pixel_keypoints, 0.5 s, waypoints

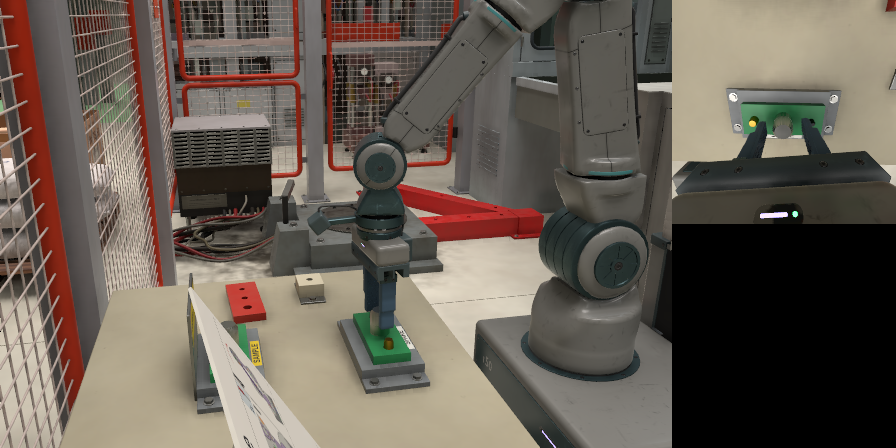R 63 127 917, 2 95 32, -29 -30 91, 49. Base. Camera 483, -1 -95 -32

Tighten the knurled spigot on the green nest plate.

R560419467568555467549530469 B500500500
